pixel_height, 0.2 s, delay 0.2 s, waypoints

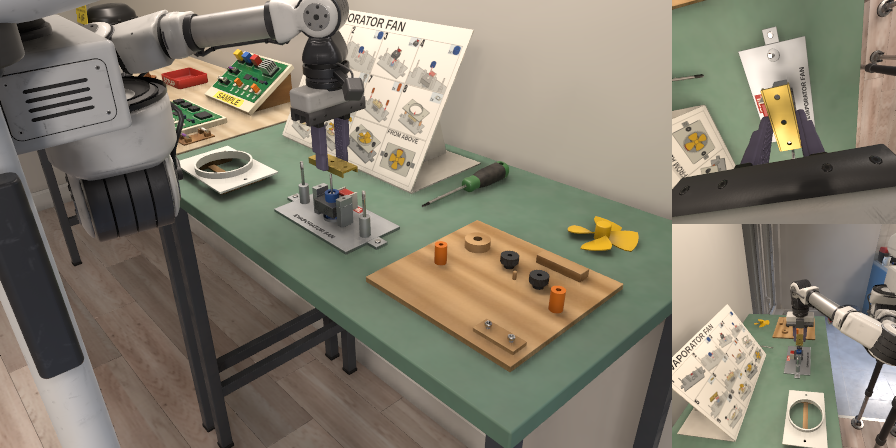R -28 375 897, 0 100 0, -76 0 -64, 30. Base. Camera 483, -3 48 88, 100 6 0

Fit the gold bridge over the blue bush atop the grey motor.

R329162096500504500494 B500500500
